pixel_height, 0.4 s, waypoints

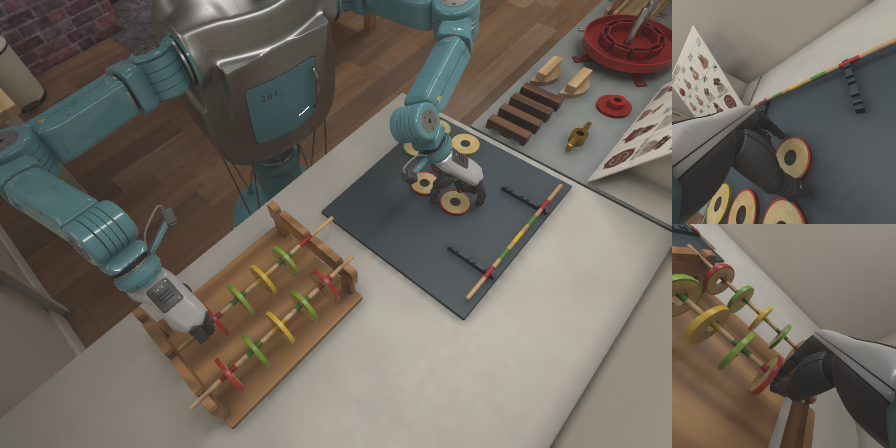R -260 638 236, 0 100 0, 71 0 -70, 0, tips 15 37 125, 16 55 126, 6 44 67. L 208 718 532, 1 100 0, -99 1 15, 52, tips 15 -1 125, 15 -93 126, 6 -43 74. Base. Camera 742, -6 83 56, 100 7 0

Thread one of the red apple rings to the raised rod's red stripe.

R203326104t501506498i501494498m500500500 L455199024500500500499t500498500i500502500m500500500 B500500500
